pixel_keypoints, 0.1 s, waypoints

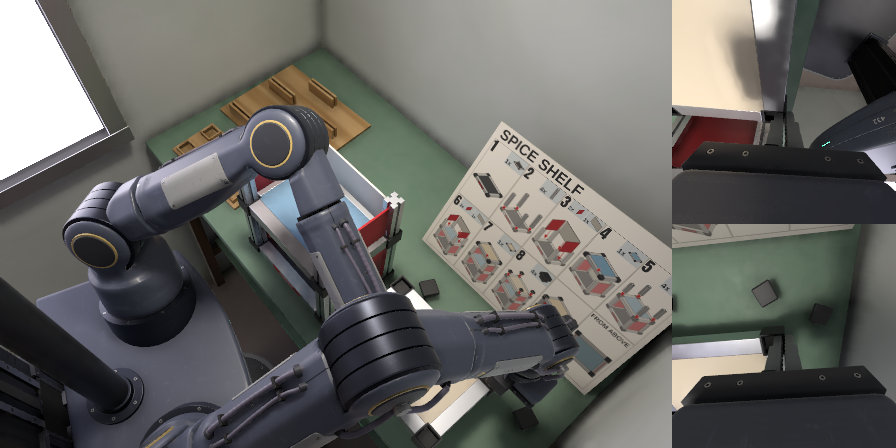R 272 268 874, 0 53 85, 63 65 -41, 3. L -2 203 912, -32 13 94, -77 54 -34, 3. Base. Camera 1746, 0 -53 -85

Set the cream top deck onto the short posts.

R690692421662722430670735432 L518657431489657440497647438 B500501500
